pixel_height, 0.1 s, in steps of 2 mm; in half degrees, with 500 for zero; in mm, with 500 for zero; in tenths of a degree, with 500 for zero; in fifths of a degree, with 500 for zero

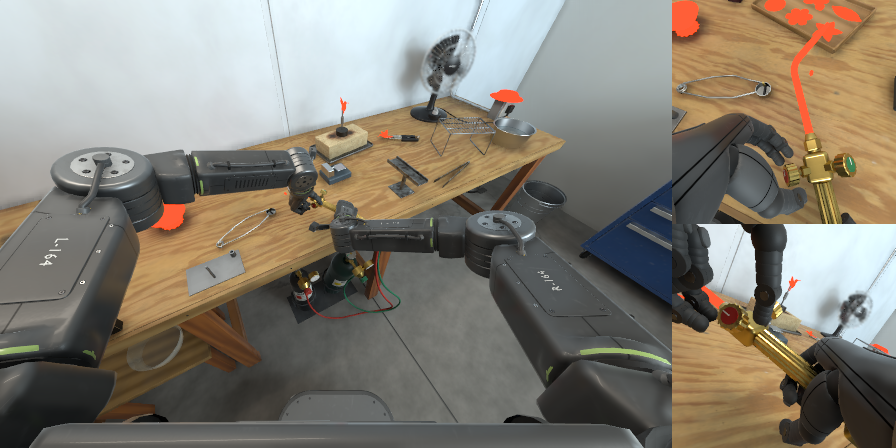R 4 531 497, -18 88 44, 26 -39 88, 0, tips -5 20 101, 16 28 74, 7 29 55, -7 26 54, -15 24 56. L -68 470 490, 53 80 27, 84 -48 -23, 33, tips 13 -17 104, 20 -62 105, 5 -62 105, -8 -34 56, -17 -33 50. Base. Head 0 49. Camera 1358, 0 75 66, 100 0 0

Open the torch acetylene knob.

R336215414t500500500i500498498m500503498r499505499l501500498 L313204443501500500499t500500500i500500500m500500500r500500501l500500499 B500500500
